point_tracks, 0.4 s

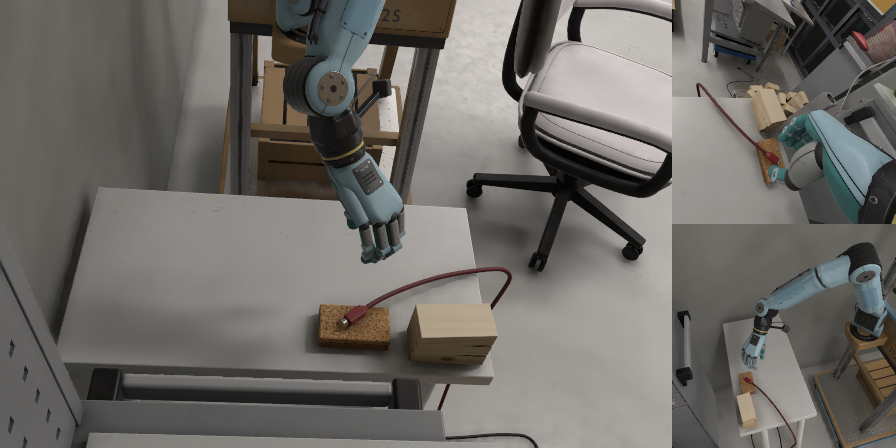R 48 13 1008, -11 61 78, 72 59 -37, 41, tips 15 19 124, 21 75 125, 4 75 125, -13 75 121, -27 77 110. Camera 964, 10 -61 -78
0: (381.1, 177.0, 0.914)
1: (352.7, 219.9, 1.019)
2: (383.5, 245.0, 0.997)
3: (0.015, 0.019, 0.124)
4: (0.021, 0.075, 0.125)
5: (0.004, 0.075, 0.125)
6: (-0.013, 0.075, 0.121)
7: (-0.027, 0.077, 0.110)

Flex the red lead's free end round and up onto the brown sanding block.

done
